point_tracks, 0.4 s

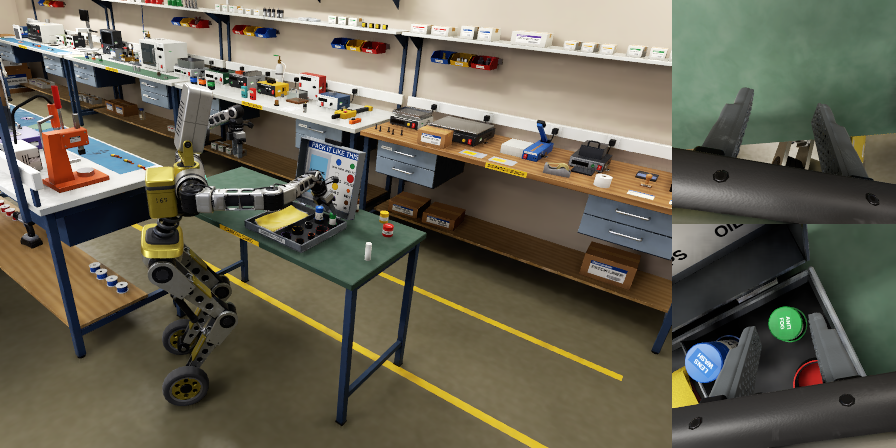R -24 -63 2206, 36 66 67, 61 38 -70, 42. L -487 -347 2381, -5 89 44, 55 40 -74, 51. Base. Camera 1019, 5 -90 -44
0: (320.0, 190.8, 2.126)
1: (325.8, 206.8, 2.227)
2: (333.9, 211.6, 2.184)
10: (235.6, 129.2, 2.328)
11: (239.4, 155.1, 2.355)
12: (233.8, 150.9, 2.407)
base: (0.000, 0.000, 0.000)

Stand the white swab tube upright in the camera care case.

0: (318.2, 190.2, 2.095)
1: (324.7, 206.4, 2.195)
2: (332.6, 211.3, 2.151)
10: (235.6, 129.2, 2.328)
11: (239.4, 155.1, 2.355)
12: (233.7, 150.9, 2.407)
